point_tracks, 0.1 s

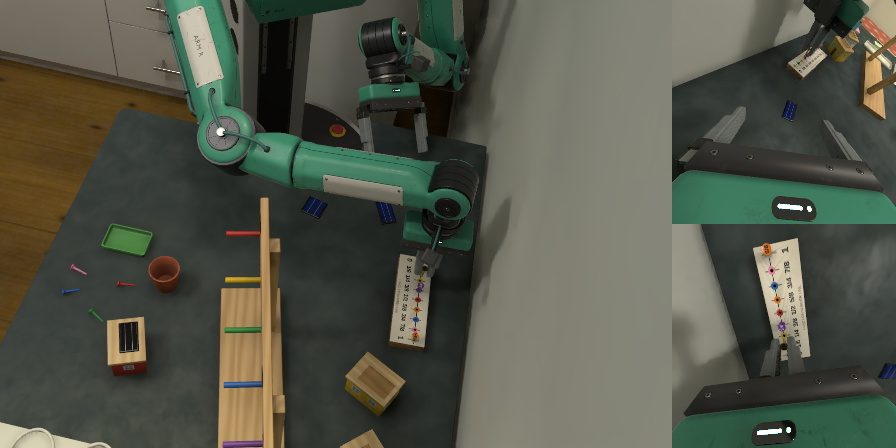R 155 76 1373, -12 62 77, -98 -18 0, 11. L 114 -143 1490, 13 99 4, -87 13 -48, 110. Camera 1207, 10 -58 -81
0: (439.1, 224.1, 1.280)
1: (432.5, 268.4, 1.373)
2: (415.3, 265.2, 1.373)
10: (387.5, 84.5, 1.485)
11: (366.3, 150.7, 1.459)
12: (423.2, 144.9, 1.521)

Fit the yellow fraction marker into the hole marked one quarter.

0: (438.5, 225.8, 1.284)
1: (429.0, 269.4, 1.377)
2: (417.7, 267.3, 1.377)
10: (387.4, 84.5, 1.485)
11: (366.2, 150.7, 1.459)
12: (423.2, 144.9, 1.521)
